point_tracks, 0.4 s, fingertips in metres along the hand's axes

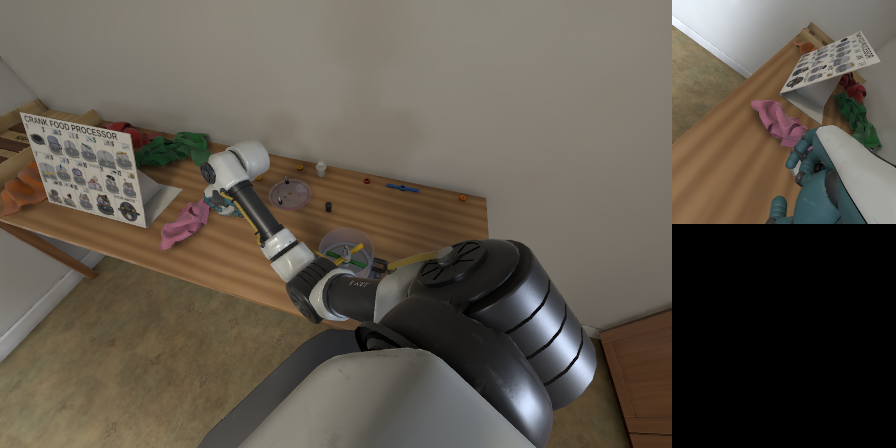R -298 -28 710, -2 64 77, -96 -24 17, 20, tips 17 22 106, 17 71 108, 6 44 74, -10 40 66, -21 39 60. Base. Head -43 53. Camera 690, 0 -61 -80
0: (213.2, 179.8, 0.618)
1: (234.4, 214.7, 0.707)
2: (221.6, 211.3, 0.714)
3 thumb: (0.017, 0.022, 0.106)
4 index: (0.017, 0.071, 0.108)
5 middle: (0.006, 0.044, 0.074)
6 ring: (-0.010, 0.040, 0.066)
7 little: (-0.021, 0.039, 0.060)
base: (0.000, 0.000, 0.000)
head: (-0.752, 0.918)

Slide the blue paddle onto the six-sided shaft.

0: (243.3, 175.5, 0.645)
1: (257.9, 211.6, 0.729)
2: (246.9, 205.7, 0.742)
3 thumb: (0.017, 0.021, 0.106)
4 index: (0.017, 0.072, 0.108)
head: (-0.749, 0.919)
